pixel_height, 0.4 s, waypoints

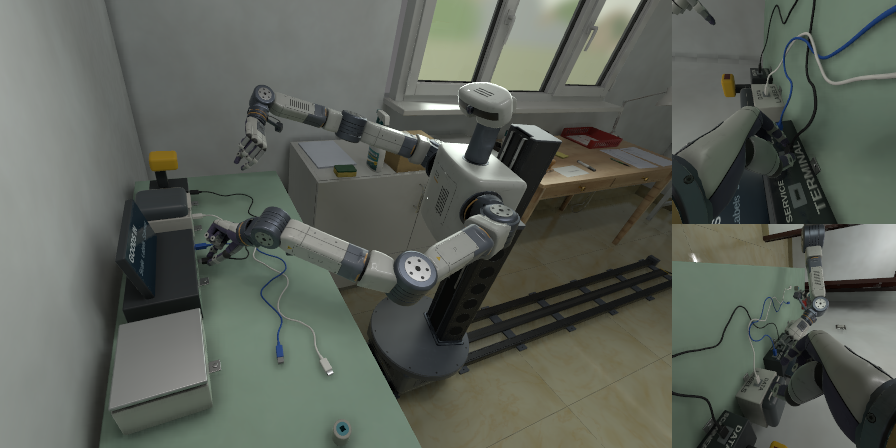R -238 470 927, -56 71 -43, 61 0 -79, 17, tips 15 24 124, 15 69 125, 7 43 74, -10 40 66, -21 40 59. L -249 587 627, -66 71 -26, 38 1 -92, 4, tips 15 -33 124, 16 -59 126, 7 -45 63, -10 -43 55, -22 -42 51. Base. Camera 638, 7 58 81, 99 -11 0

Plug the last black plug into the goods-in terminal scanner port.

R240162169500500500499t500500500i500499501m500500500r500500500l500500500 L207257052500500500496t501491498i501509497m500500500r500500500l500500500 B500500500
